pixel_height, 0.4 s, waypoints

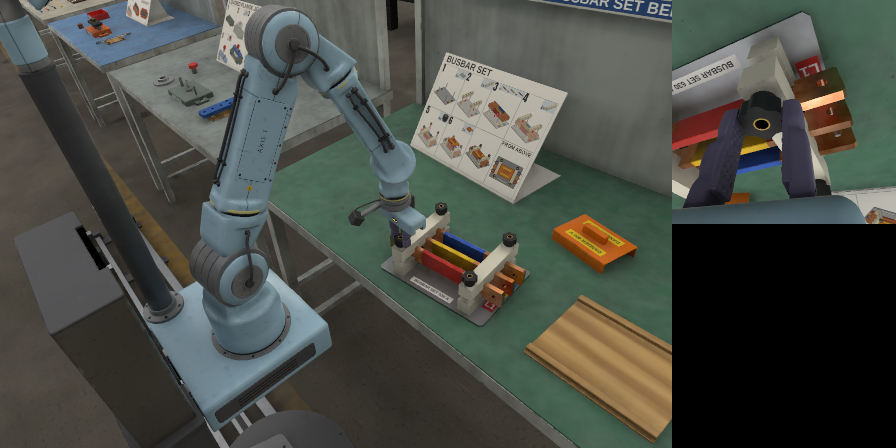R 49 715 816, 0 100 0, -56 0 83, 29. Camera 824, -8 63 77, 99 12 0

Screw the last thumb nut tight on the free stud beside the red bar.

R401233109500602500472
